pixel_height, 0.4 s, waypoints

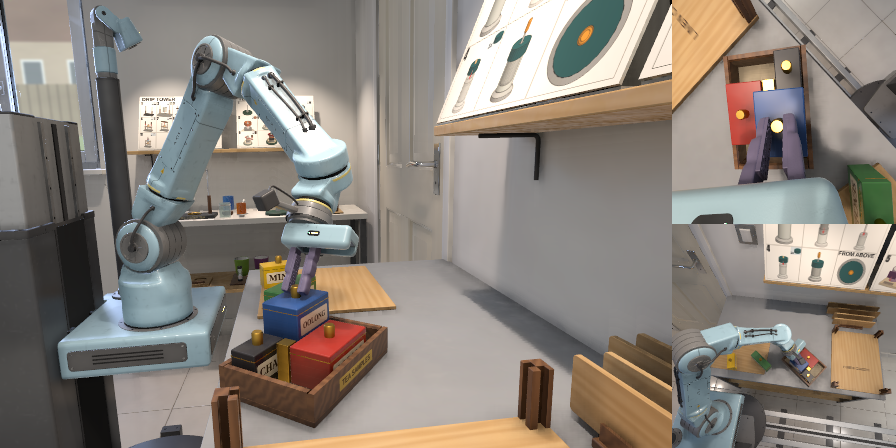R -65 175 560, -23 82 -52, -91 0 41, 13. Base. Camera 291, 0 16 99, 100 2 0

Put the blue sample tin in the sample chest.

R292290106500499500493 B500500500
